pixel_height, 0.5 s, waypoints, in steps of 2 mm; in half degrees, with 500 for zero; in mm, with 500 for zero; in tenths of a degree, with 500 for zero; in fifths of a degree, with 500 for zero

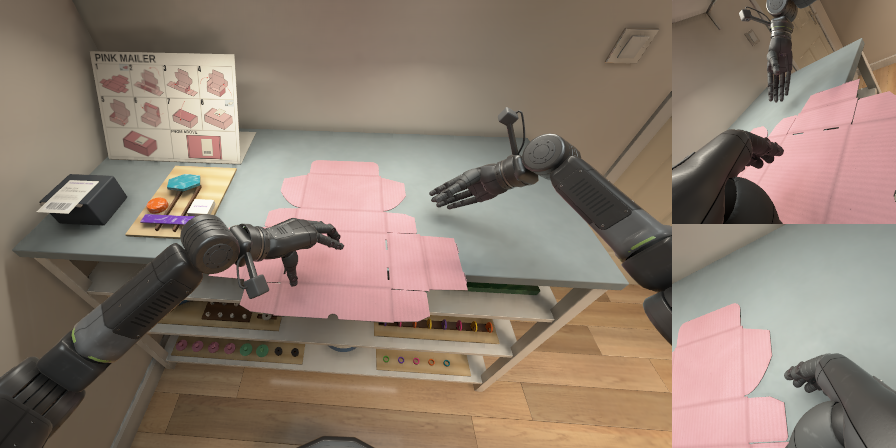R 231 457 521, -86 50 -12, 23 59 78, 96, tips 15 -12 123, 21 106 124, 4 106 126, -13 107 122, -28 104 102. L -42 496 364, 31 94 14, -76 33 -56, 96, tips 15 12 123, 21 -106 124, 4 -106 125, -13 -107 122, -28 -104 102. Base. Head 2 45. Camera 1409, 0 73 69, 100 0 0

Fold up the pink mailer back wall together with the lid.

R431179480479531556500t500500500i500500500m500500500r500500500l500500500 L315261456500500500500t500500500i500500500 B500500500 E499499
